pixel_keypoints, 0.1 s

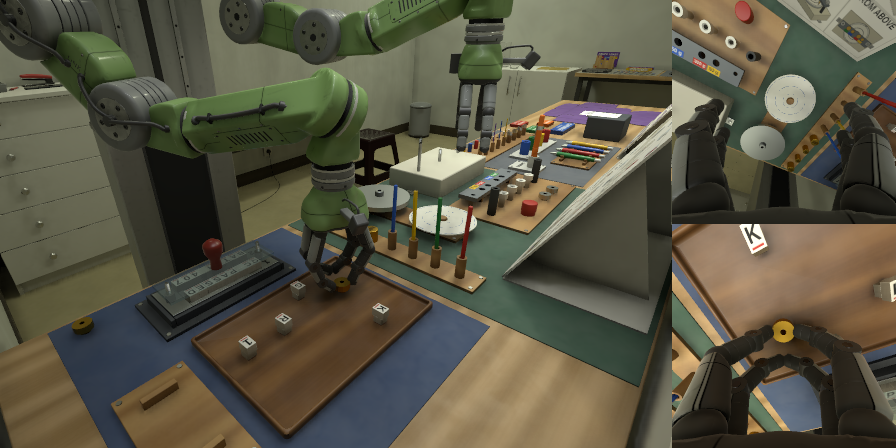R 1 78 595, 3 89 45, -91 21 -36, 19, tips 18 -18 147, 18 17 147, -18 5 143, -18 -6 143. L 247 -166 699, 3 89 46, -25 45 -86, 126, tips 18 74 147, 18 -74 147, -18 -74 147, -18 74 147. Base. Camera 1172, -3 -89 -45

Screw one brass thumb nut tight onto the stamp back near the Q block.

R497465497507567493492574502t500512496i500481493m500496498r500504498 B500500500
